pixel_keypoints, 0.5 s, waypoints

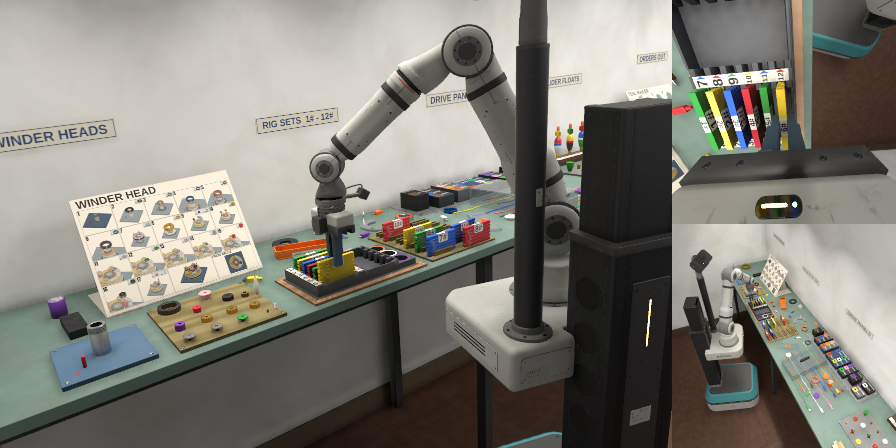R 0 84 1256, 8 96 28, 56 19 -81, 9. Base. Camera 509, -8 -95 -28

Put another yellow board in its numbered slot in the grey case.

R495491505494561509504568500
